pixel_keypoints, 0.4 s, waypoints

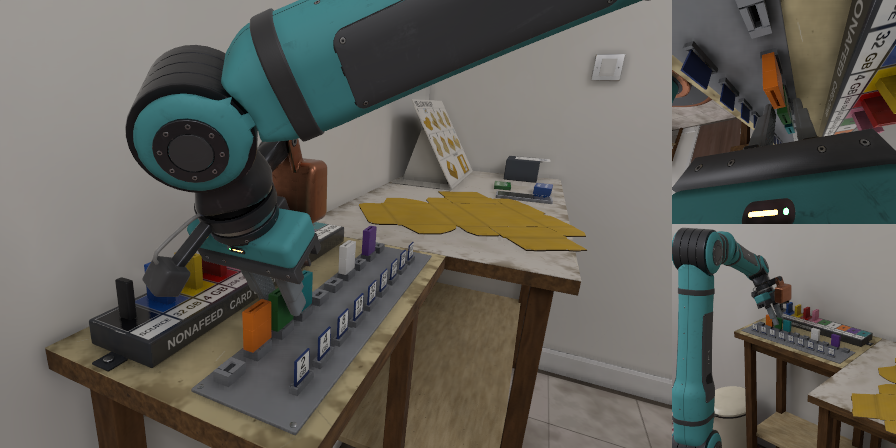R -59 82 457, 18 71 68, -90 -16 40, 25. Camera 258, 4 -96 -29

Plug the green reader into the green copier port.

R409493500453613512437606489
